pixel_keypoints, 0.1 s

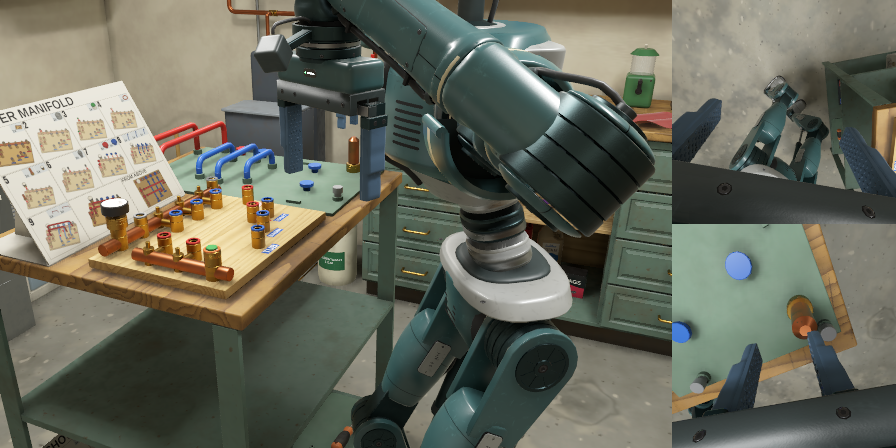R 30 -259 1643, 0 93 38, 58 -31 75, 44. L -7 -53 680, 0 92 38, -67 -28 69, 110. Base. Camera 1399, 0 -92 -39

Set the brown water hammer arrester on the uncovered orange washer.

R516278510508352510523345510 L492249500 B500500500
